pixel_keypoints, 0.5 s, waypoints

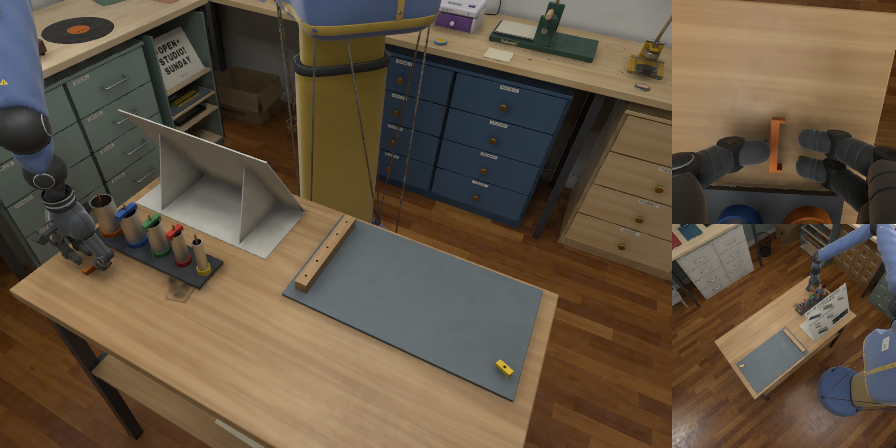R -574 87 1094, -2 73 69, -89 -33 32, 26, tips 0 -25 159, 15 23 160, -15 23 160. Base. Camera 853, 3 -72 -70

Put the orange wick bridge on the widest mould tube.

R242507503266565504254557502t500500500i500500500m500500500 B500500500
